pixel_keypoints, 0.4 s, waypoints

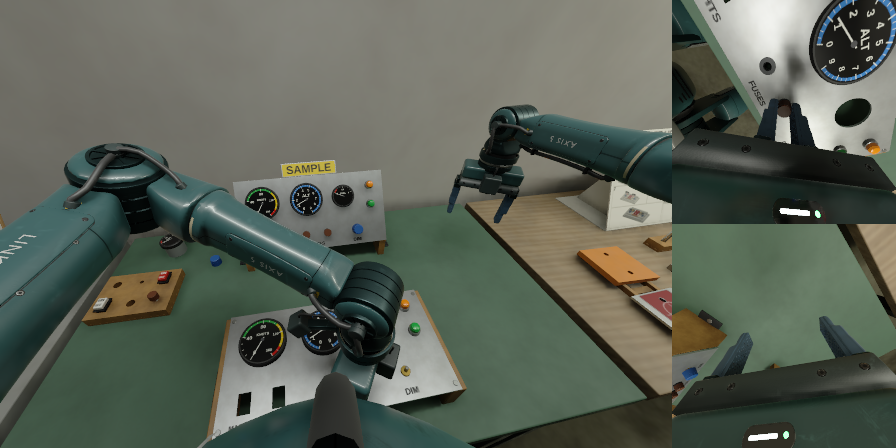R 333 -29 599, 0 77 63, 92 25 -30, 94. L 37 240 390, 1 78 63, 40 -58 71, 18. Base. Head 0 40. Camera 529, 0 -77 -64

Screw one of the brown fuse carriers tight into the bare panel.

R656413502611473501662489501 L527671500528722472516728529 B500500500
